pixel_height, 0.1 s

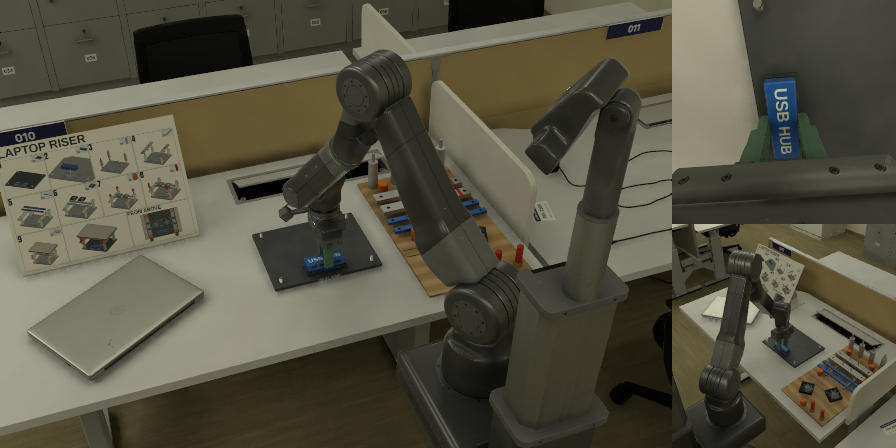R -45 1172 1406, 0 100 0, -33 0 94, 29. Base. Camera 1213, -1 61 79, 100 2 0

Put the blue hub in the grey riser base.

R325258037500500500492 B500500500
